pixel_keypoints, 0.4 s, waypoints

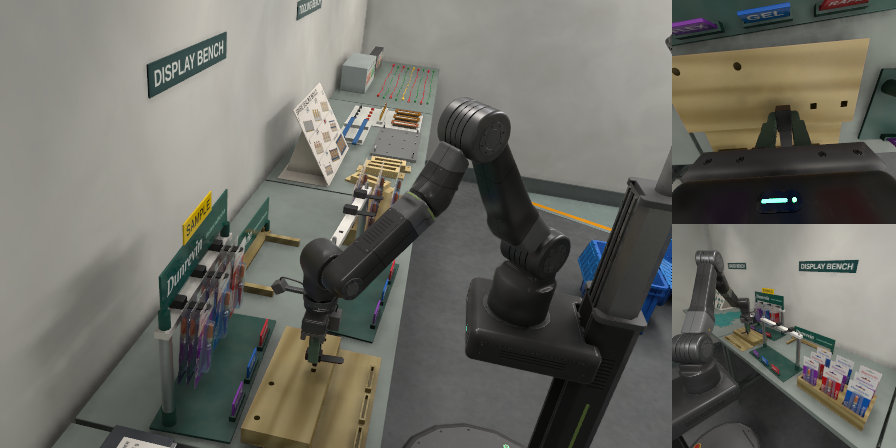R -44 268 1191, -10 88 47, 18 -45 87, 20. Base. Camera 880, 10 -88 -47

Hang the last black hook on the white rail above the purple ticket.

R501563493494639501496631486 B500500500
